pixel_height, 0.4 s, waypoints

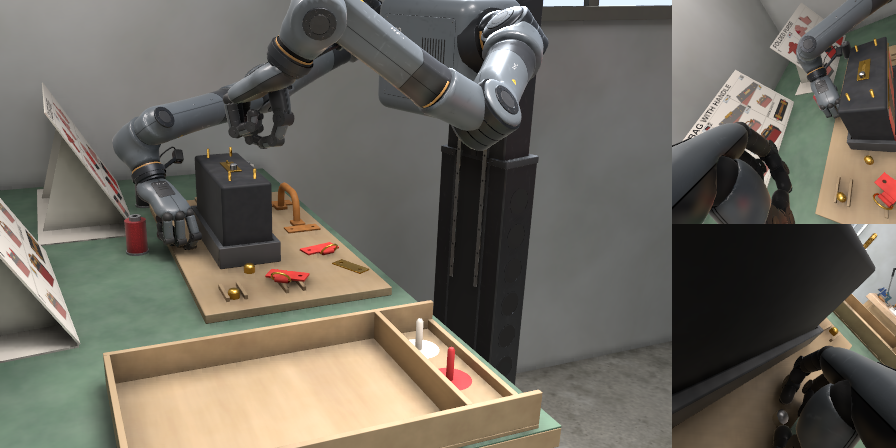R -300 505 1335, 0 100 0, 67 0 -74, 11, tips 17 27 107, 26 65 109, 6 44 75, -13 40 67. L -108 245 1062, 2 100 1, 92 -2 -39, 0, tips 17 -40 107, 24 -51 108, 6 -44 68, -13 -41 61. Base. Camera 519, 0 32 95, 100 -1 0

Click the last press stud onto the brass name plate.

R177247015500500500493t501505500i500495500m500500500r500500500 L260148275t501499500i500501500m500500500r500500500 B500500500
